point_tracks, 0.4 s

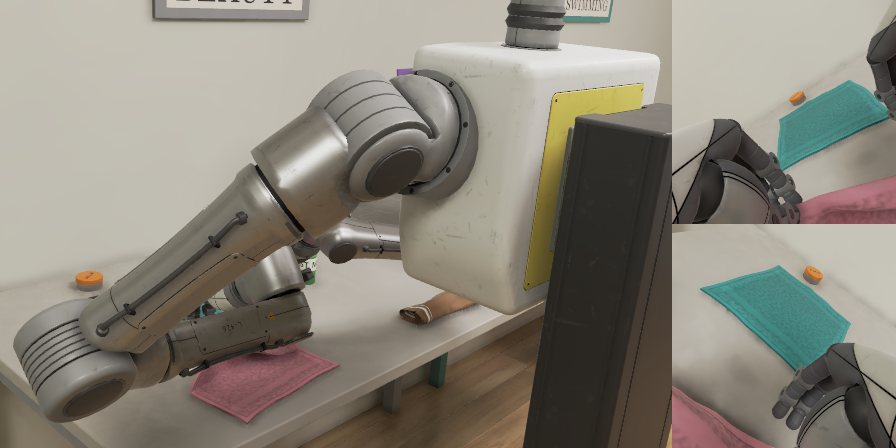R -119 169 1395, -1 99 17, -79 -11 60, 38, tips 14 24 134, 25 78 135, 6 77 135, -11 78 131. L -202 184 1240, -21 84 50, 73 47 -49, 0, tips 19 -50 131, 25 -63 136, 5 -60 135, -11 -54 131. Base. Camera 667, 7 -95 -31
0: (269.4, 251.1, 1.374)
1: (281.6, 318.1, 1.377)
2: (258.3, 312.3, 1.412)
3: (0.014, 0.024, 0.134)
4: (0.025, 0.078, 0.135)
5: (0.006, 0.077, 0.135)
6: (-0.011, 0.078, 0.131)
10: (220.8, 276.4, 1.180)
11: (215.3, 339.1, 1.235)
12: (207.3, 332.4, 1.245)
13: (0.019, -0.050, 0.131)
14: (0.025, -0.063, 0.136)
15: (0.005, -0.060, 0.135)
16: (-0.011, -0.054, 0.131)
base: (0.000, 0.000, 0.000)

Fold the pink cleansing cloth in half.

0: (261.8, 263.4, 1.390)
1: (277.5, 329.1, 1.387)
2: (255.0, 325.6, 1.422)
5: (0.006, 0.078, 0.135)
10: (221.0, 276.3, 1.180)
11: (215.5, 339.0, 1.235)
12: (207.4, 332.4, 1.245)
13: (0.022, -0.080, 0.114)
14: (0.021, -0.036, 0.124)
15: (0.005, -0.049, 0.130)
